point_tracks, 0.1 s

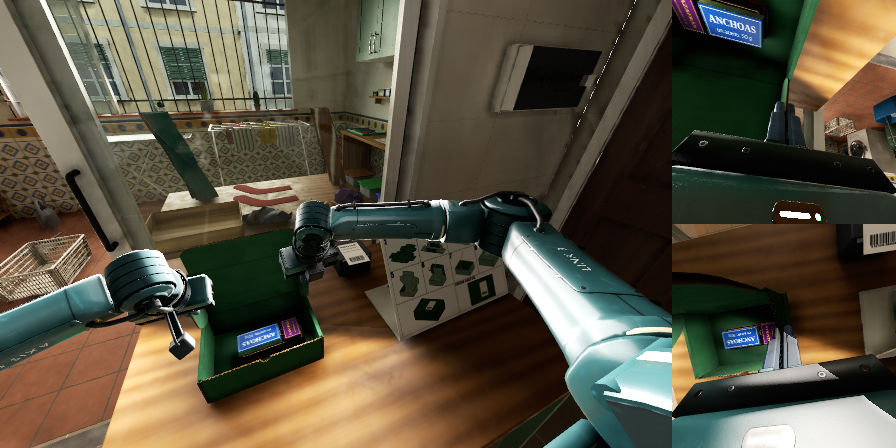R -70 125 564, -16 60 78, 90 -23 36, 2. L -289 172 484, -21 48 85, -93 19 -33, 2. Base. Camera 581, 0 -87 -50
0: (309.0, 250.3, 0.470)
1: (300.4, 278.2, 0.560)
2: (309.3, 275.2, 0.568)
10: (167.6, 295.0, 0.382)
11: (184.4, 310.5, 0.480)
12: (196.6, 307.2, 0.487)
base: (0.000, 0.000, 0.000)

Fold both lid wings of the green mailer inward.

0: (312.4, 276.0, 0.454)
1: (301.9, 288.5, 0.557)
2: (310.3, 286.6, 0.563)
10: (183.7, 322.9, 0.376)
11: (193.9, 322.2, 0.480)
12: (204.9, 317.9, 0.488)
